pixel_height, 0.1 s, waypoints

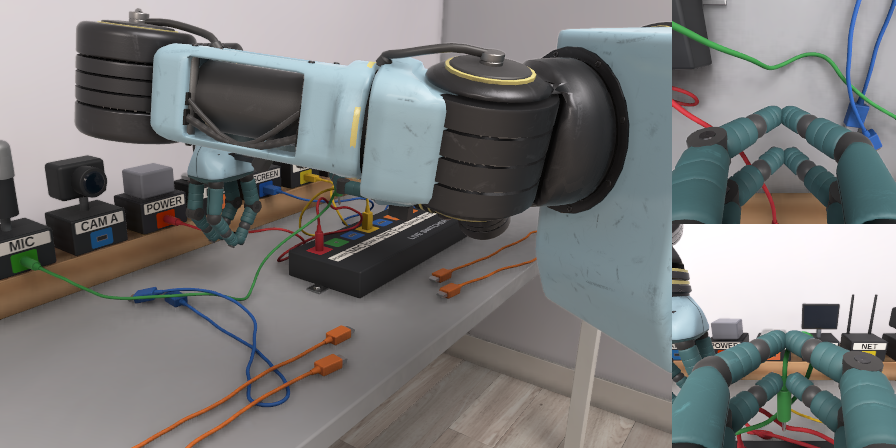R 8 204 884, -79 -10 61, 61 -1 79, 0, tips 19 -5 130, 19 7 130, -19 9 129, -19 -8 129. L -151 293 825, 1 100 -1, -62 0 -78, 0, tips 19 4 131, 19 -8 131, -19 -6 131, -19 6 131. Base. Camera 369, 0 32 95, 100 0 0

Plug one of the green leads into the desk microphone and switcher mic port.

R340160165500500500500t500504498i500493497m500484491r500516492 L234269020501500501500t500496499i500506498m500506498r500494498 B501500500
